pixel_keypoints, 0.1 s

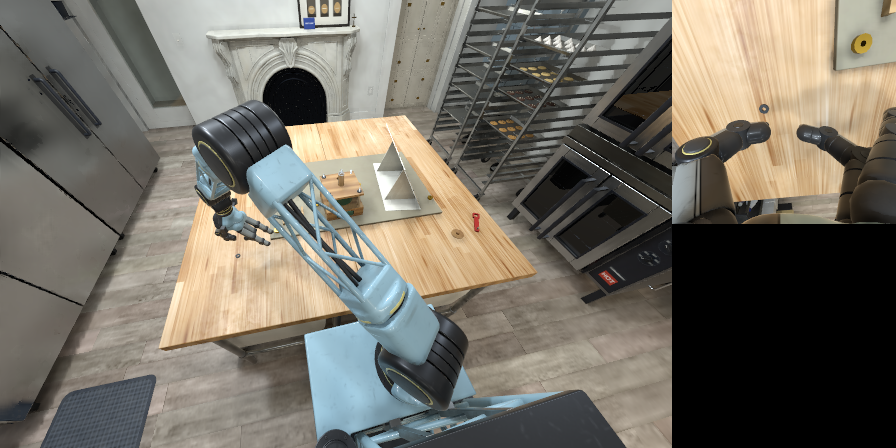R -408 64 960, 0 63 77, 100 0 0, 31, tips 0 -28 158, 30 124 157, 0 26 160, -30 122 159. Base. Camera 1791, 0 -64 -77

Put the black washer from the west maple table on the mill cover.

R388505514395530513403531512t500500500i500500501m500500500r500503497
